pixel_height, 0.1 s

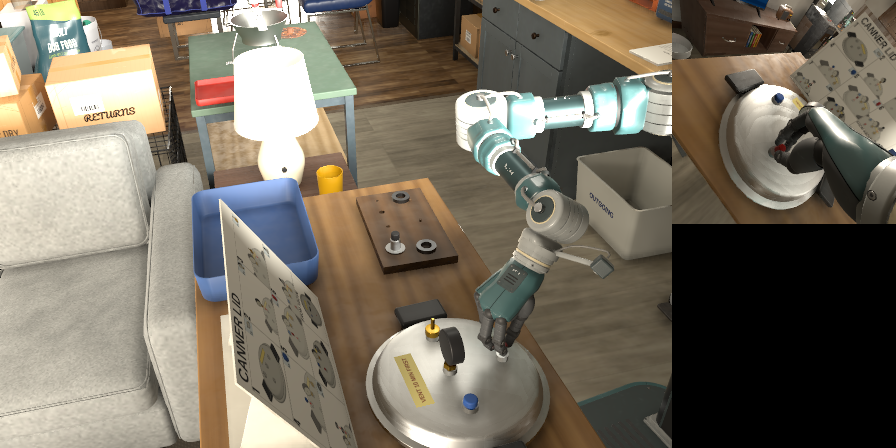R 230 756 732, -1 100 0, -82 -1 -57, 4, tips 15 39 124, 23 59 125, 5 57 125, -10 43 56, -22 42 51. Base. Camera 829, -3 57 82, 100 6 0

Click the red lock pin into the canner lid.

R504345065500500500496t503516494i498490496m500493497r500500500l500500500
